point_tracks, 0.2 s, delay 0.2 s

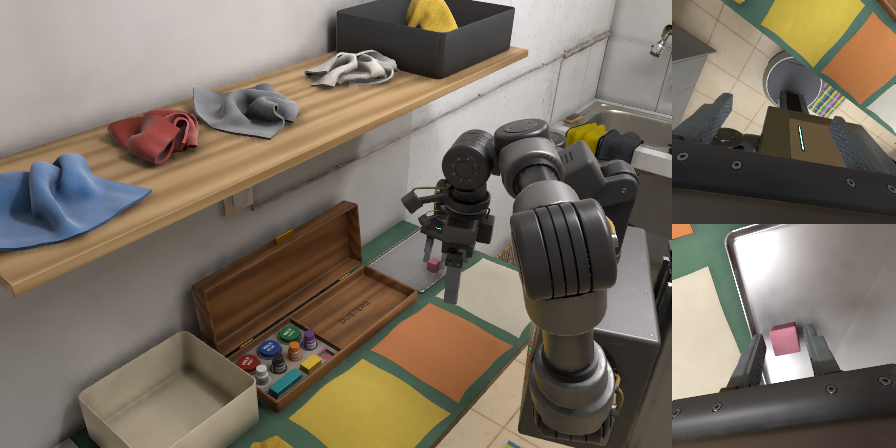R 283 107 1809, -17 93 33, -75 -34 56, 43. L 200 83 1035, 0 85 52, 32 -49 81, 110. Base. Camera 1060, 0 -86 -52
0: (443.2, 221.4, 1.769)
1: (443.1, 264.4, 1.791)
2: (424.5, 256.2, 1.827)
10: (464.2, 210.4, 0.973)
11: (462.8, 252.6, 1.088)
12: (449.6, 296.8, 0.982)
base: (0.000, 0.000, 0.000)

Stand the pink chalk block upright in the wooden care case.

0: (443.2, 221.3, 1.769)
1: (439.8, 262.8, 1.797)
2: (427.7, 257.4, 1.820)
